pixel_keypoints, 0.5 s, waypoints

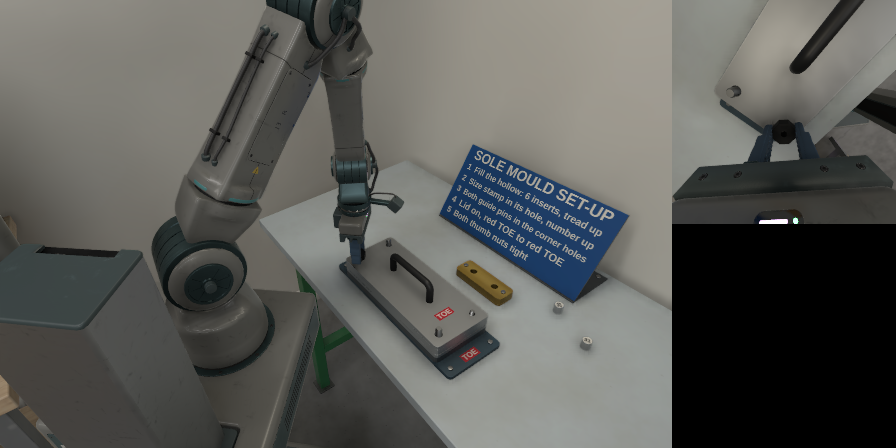R 49 65 981, 8 80 59, -23 59 -77, 30. Base. Camera 711, -9 -80 -59

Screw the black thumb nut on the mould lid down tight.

R518476500522529505520556495 B500500500
